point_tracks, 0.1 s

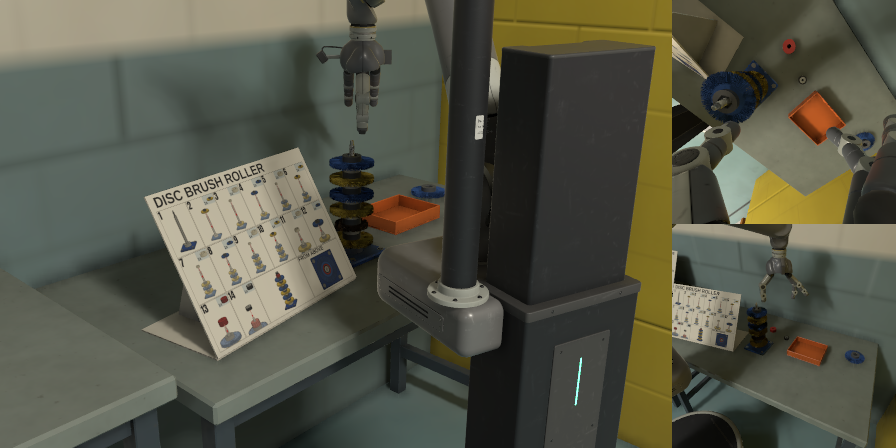R 59 -245 1740, 0 94 34, 2 -34 94, 118, tips 0 -72 176, 30 124 157, 0 70 178, -30 125 157. Base. Camera 651, 0 -94 -34
0: (361.4, 63.2, 1.699)
1: (361.3, 122.7, 1.675)
2: (360.3, 110.1, 1.805)
3: (0.000, -0.072, 0.176)
4: (0.030, 0.124, 0.157)
5: (0.000, 0.070, 0.178)
6: (-0.030, 0.125, 0.157)
base: (0.000, 0.000, 0.000)

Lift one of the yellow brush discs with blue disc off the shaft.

0: (360.2, 54.9, 1.657)
1: (352.8, 115.5, 1.633)
2: (365.9, 103.9, 1.760)
3: (0.000, -0.072, 0.175)
4: (0.030, 0.124, 0.158)
5: (0.000, 0.070, 0.179)
